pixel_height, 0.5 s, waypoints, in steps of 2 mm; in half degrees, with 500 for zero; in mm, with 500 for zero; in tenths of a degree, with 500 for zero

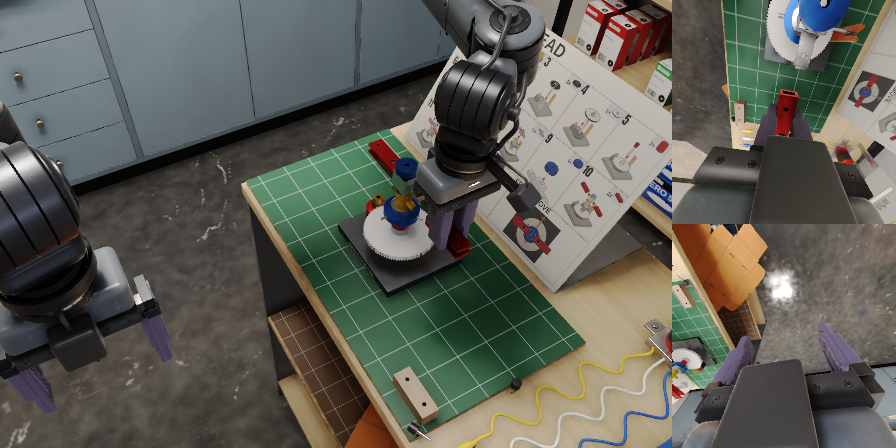R -210 493 263, 0 100 0, -88 0 -48, 94. L 143 601 515, 0 100 -1, 88 0 48, 22. Base. Camera 1619, 0 75 66, 100 0 0

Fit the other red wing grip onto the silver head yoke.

R103367564 L440217509501501500478 B500500500
